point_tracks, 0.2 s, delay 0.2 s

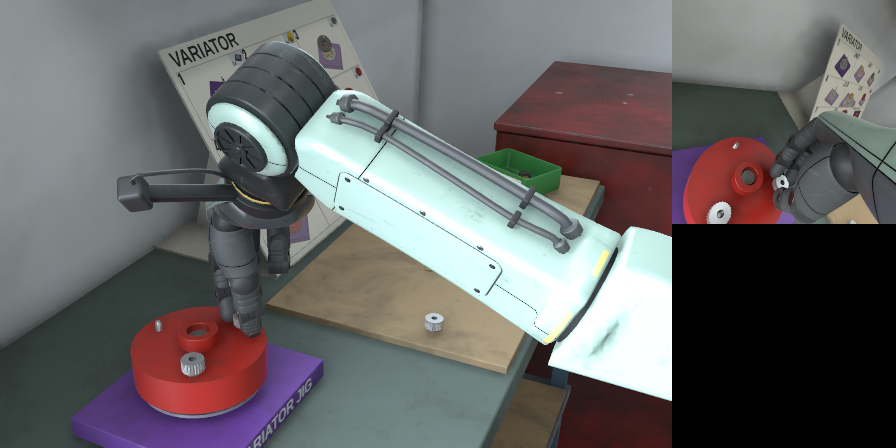R -86 81 727, 0 90 43, -20 -42 88, 8, tips 14 43 148, 32 69 149, 8 72 150, -13 49 71. Camera 1278, 0 -90 -43
0: (235.5, 191.0, 0.675)
1: (243.7, 318.7, 0.715)
2: (240.7, 302.6, 0.740)
3: (0.014, 0.043, 0.148)
4: (0.032, 0.069, 0.149)
5: (0.008, 0.072, 0.150)
6: (-0.013, 0.049, 0.071)

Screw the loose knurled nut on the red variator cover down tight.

0: (233.0, 189.9, 0.675)
1: (235.2, 314.7, 0.719)
2: (245.0, 303.8, 0.736)
3: (0.018, 0.047, 0.147)
4: (0.031, 0.068, 0.149)
5: (0.008, 0.070, 0.149)
6: (-0.013, 0.050, 0.070)
